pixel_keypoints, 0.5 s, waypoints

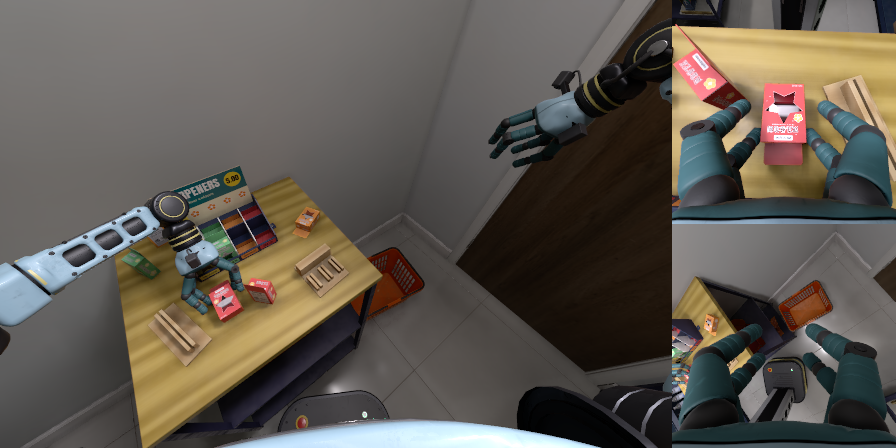R 365 -156 501, -29 29 91, 94 24 22, 44, tips 19 -30 131, 19 30 132, -19 30 131, -19 -30 131. L -269 165 551, 39 88 27, -79 47 -39, 69, tips 18 43 131, 19 -42 131, -19 -31 133, -19 30 133. Base. Camera 574, 0 -64 -77

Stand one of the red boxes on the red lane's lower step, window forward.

R738328499656382498682397501t500499500i500501500m500500500r500499500 L362494381367567484407534488t500500500i500499500m500505499r500494499
